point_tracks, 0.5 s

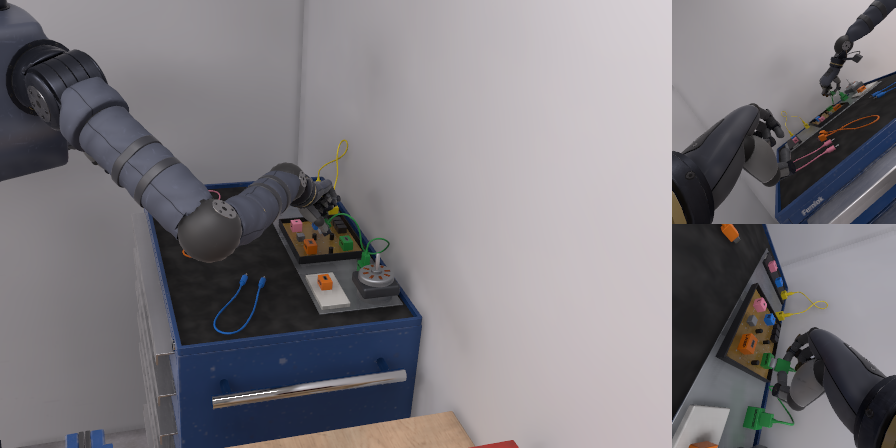R -13 6 1669, 52 68 51, -10 -55 83, 7, tips 18 31 106, 18 62 108, 6 45 63, -10 43 56, -22 42 51. L -473 -136 1811, 70 65 29, -71 61 35, 8, tips 17 -30 106, 18 -64 108, 6 -43 74, -10 -40 66, -21 -39 60. Base. Camera 841, 6 -89 -45
0: (296.9, 185.0, 1.607)
1: (329.2, 229.4, 1.658)
2: (327.9, 222.2, 1.680)
3: (0.018, 0.031, 0.106)
4: (0.018, 0.062, 0.108)
5: (0.006, 0.045, 0.063)
6: (-0.010, 0.043, 0.056)
7: (-0.022, 0.042, 0.051)
10: (82.6, 125.9, 1.776)
11: (121.0, 166.5, 1.816)
12: (128.8, 158.5, 1.806)
13: (0.017, -0.030, 0.106)
14: (0.018, -0.064, 0.108)
15: (0.006, -0.043, 0.074)
16: (-0.010, -0.040, 0.066)
17: (-0.021, -0.039, 0.060)
base: (0.000, 0.000, 0.000)

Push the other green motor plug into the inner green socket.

0: (298.8, 194.4, 1.671)
1: (348.8, 220.3, 1.698)
2: (348.3, 215.2, 1.715)
3: (0.021, 0.052, 0.095)
4: (0.023, 0.040, 0.095)
5: (0.006, 0.045, 0.062)
6: (-0.011, 0.042, 0.056)
10: (82.6, 125.9, 1.777)
11: (120.9, 166.5, 1.817)
12: (128.8, 158.3, 1.807)
13: (0.017, -0.030, 0.107)
14: (0.017, -0.064, 0.108)
base: (0.000, 0.000, -0.001)
